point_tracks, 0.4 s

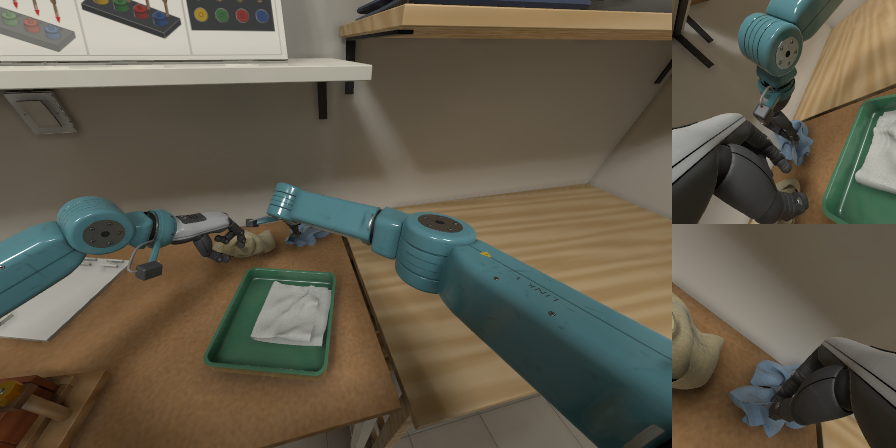R -117 21 663, 0 70 72, -4 -72 70, 0, tips 13 43 125, 16 53 126, 6 45 63. L -231 59 502, 16 63 76, -59 68 -44, 15, tips 15 -26 124, 15 -68 125, 6 -44 74. Base. Head -12 38. Camera 499, 0 -79 -62
0: (289.6, 198.6, 0.577)
1: (295.2, 232.5, 0.656)
2: (295.8, 227.5, 0.670)
3: (0.013, 0.043, 0.125)
4: (0.016, 0.053, 0.126)
5: (0.006, 0.045, 0.063)
10: (198.8, 214.0, 0.411)
11: (225.5, 255.3, 0.494)
12: (238.0, 243.8, 0.510)
13: (0.015, -0.026, 0.124)
14: (0.015, -0.068, 0.125)
15: (0.006, -0.044, 0.074)
base: (0.000, 0.000, 0.000)
head: (-0.209, 0.664)

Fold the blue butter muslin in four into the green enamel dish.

0: (292.8, 195.8, 0.570)
1: (298.2, 229.8, 0.651)
2: (298.7, 224.7, 0.665)
3: (0.019, 0.075, 0.109)
4: (0.024, 0.019, 0.108)
14: (0.016, -0.068, 0.125)
15: (0.006, -0.044, 0.075)
head: (-0.212, 0.664)
